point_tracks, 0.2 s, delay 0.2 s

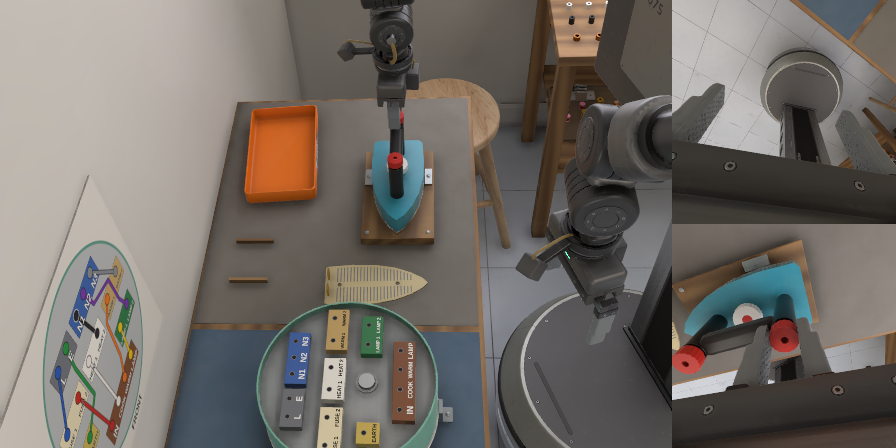R 109 -198 1431, 9 62 78, 14 -78 61, 26. L 308 95 1012, 10 62 78, -27 -74 62, 110. Base. Camera 1930, -10 -62 -78
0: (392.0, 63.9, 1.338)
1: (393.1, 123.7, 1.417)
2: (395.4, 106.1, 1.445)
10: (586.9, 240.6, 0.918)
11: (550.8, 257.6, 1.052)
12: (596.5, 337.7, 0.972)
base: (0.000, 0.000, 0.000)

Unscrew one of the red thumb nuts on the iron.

0: (393.4, 63.7, 1.338)
1: (403.7, 118.4, 1.423)
2: (388.7, 110.8, 1.440)
10: (588.0, 240.6, 0.918)
11: (551.6, 257.6, 1.052)
12: (597.4, 337.8, 0.971)
